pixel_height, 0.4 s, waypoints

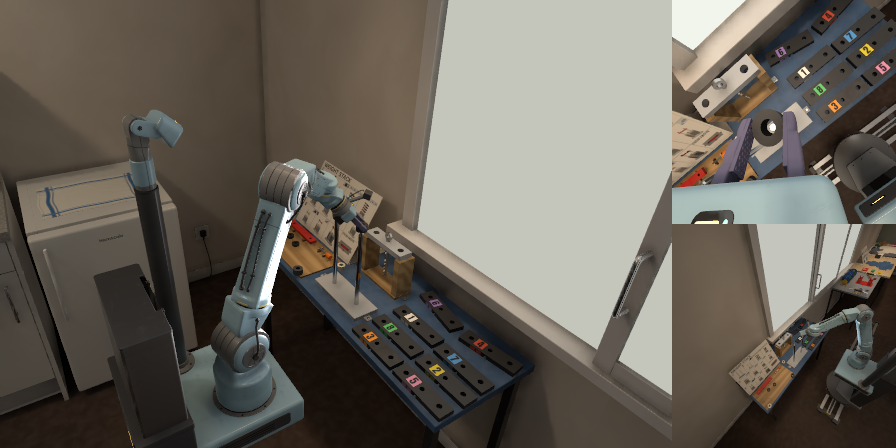R 107 770 1305, 68 73 3, 6 -1 -100, 33. Base. Camera 1108, 2 50 86, 100 -3 0

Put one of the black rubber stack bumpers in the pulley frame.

R360235304500500500495 B500500500
